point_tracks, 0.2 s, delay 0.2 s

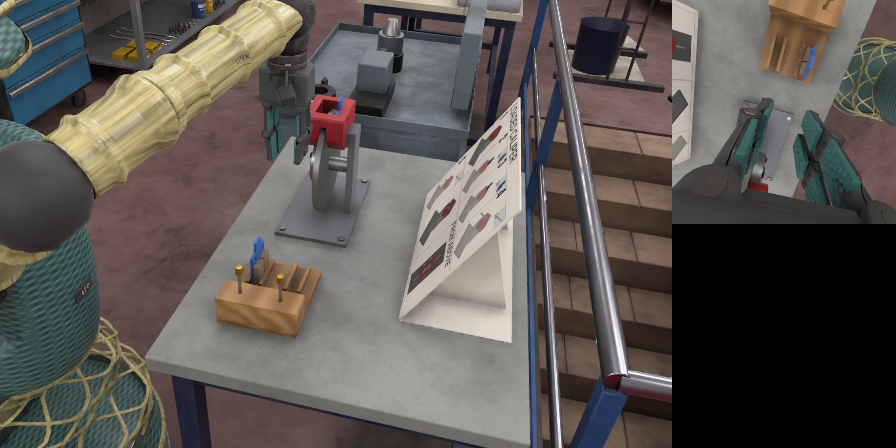R -83 -133 1071, -4 82 57, -97 -17 18, 35. Camera 753, 5 -82 -58
0: (286.3, 79.9, 1.002)
1: (302.0, 148.3, 1.066)
2: (271.6, 143.5, 1.076)

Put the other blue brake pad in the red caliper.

0: (257.8, 135.0, 0.991)
1: (274.7, 200.9, 1.055)
2: (244.2, 195.4, 1.064)
